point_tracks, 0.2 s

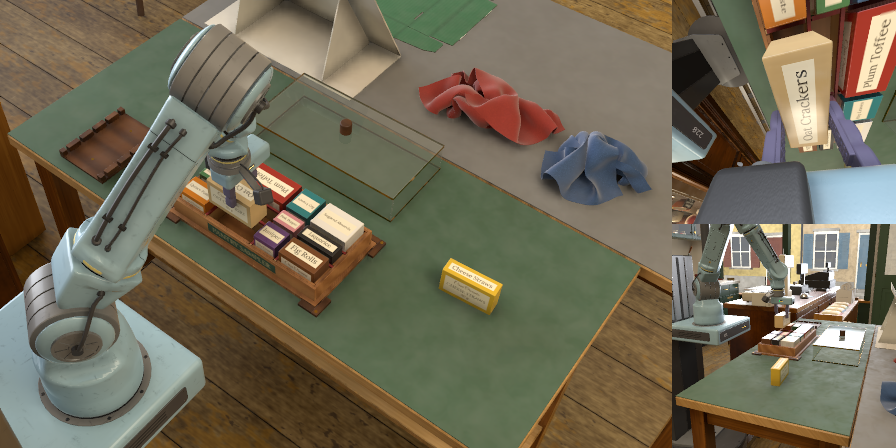R -175 -44 1452, -3 64 77, 61 -60 52, 41. Base. Camera 1219, 3 -64 -76
0: (227.4, 147.2, 1.361)
1: (220.0, 207.8, 1.437)
2: (244.1, 187.0, 1.468)
base: (0.000, 0.000, 0.000)

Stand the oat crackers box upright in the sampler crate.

0: (226.0, 150.6, 1.364)
1: (220.4, 209.0, 1.443)
2: (240.7, 191.5, 1.470)
